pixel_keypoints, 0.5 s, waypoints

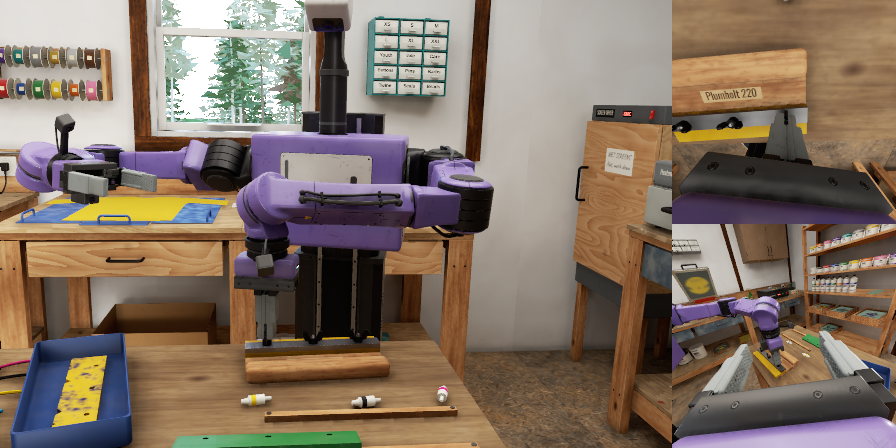R -344 -64 981, 88 18 -44, -47 12 -88, 94. L -111 170 965, -2 98 20, -99 -5 10, 3. Camera 413, 2 -98 -20

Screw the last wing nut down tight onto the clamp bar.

R241424500 L431559503427664506435668499
